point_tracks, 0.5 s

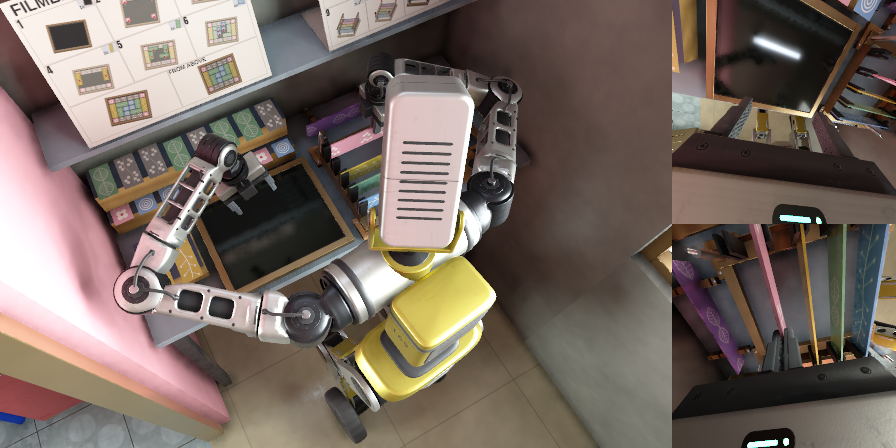R 105 -255 1346, 1 46 89, 47 78 -41, 3. L -186 -62 1162, 20 36 91, 80 -59 6, 85. Base. Camera 2049, -1 -46 -89
0: (377.5, 95.5, 1.239)
1: (372.4, 123.4, 1.351)
2: (376.8, 129.6, 1.341)
10: (233.6, 172.3, 1.052)
11: (272.2, 182.4, 1.165)
12: (234.7, 209.5, 1.159)
base: (0.000, 0.000, 0.000)

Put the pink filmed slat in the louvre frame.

0: (376.3, 105.4, 1.271)
1: (371.9, 132.0, 1.382)
2: (375.7, 137.3, 1.374)
